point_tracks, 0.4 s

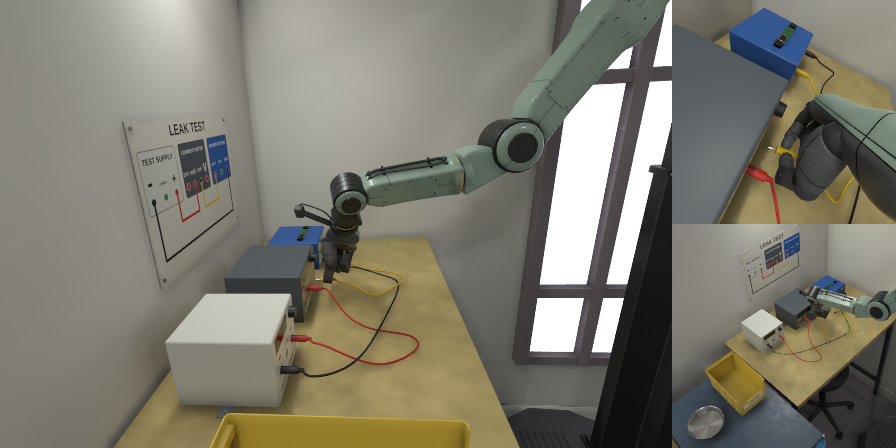R -23 146 882, -19 97 12, 12 -9 99, 0, tips 18 43 128, 25 66 131, 8 54 75, -13 52 66. Camera 457, -5 -95 -32
0: (335.0, 234.7, 0.869)
1: (325.2, 282.5, 0.873)
2: (326.4, 280.4, 0.892)
3: (0.018, 0.043, 0.128)
4: (0.025, 0.066, 0.131)
5: (0.008, 0.054, 0.075)
6: (-0.013, 0.052, 0.066)

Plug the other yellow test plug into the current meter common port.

0: (333.0, 234.9, 0.869)
1: (322.4, 282.3, 0.875)
2: (324.0, 280.2, 0.894)
3: (0.021, 0.049, 0.127)
4: (0.026, 0.058, 0.125)
5: (0.008, 0.054, 0.076)
